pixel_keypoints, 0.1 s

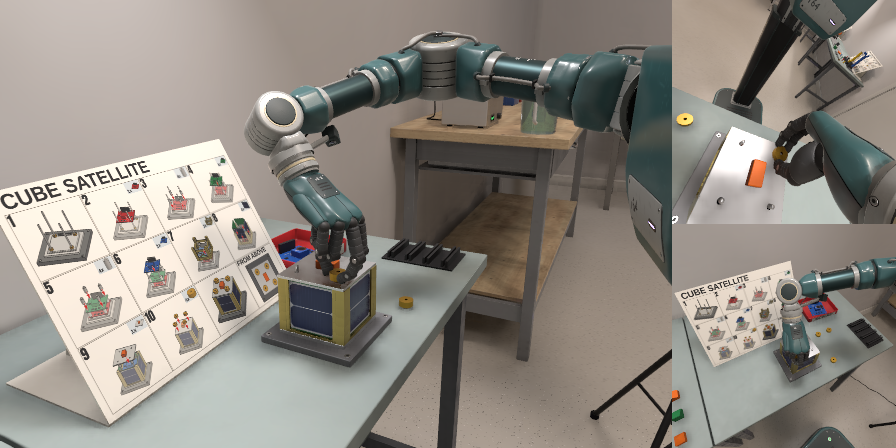R 2 64 761, 0 95 31, 76 20 -62, 16, tips 13 32 124, 24 63 125, 6 63 125, -10 41 57, -22 41 51. Base. Camera 420, -1 -95 -31

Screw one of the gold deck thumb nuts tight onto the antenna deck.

R500442500497562497503570504t505512497i499496499m500495498r500501499l500500500 B500500500
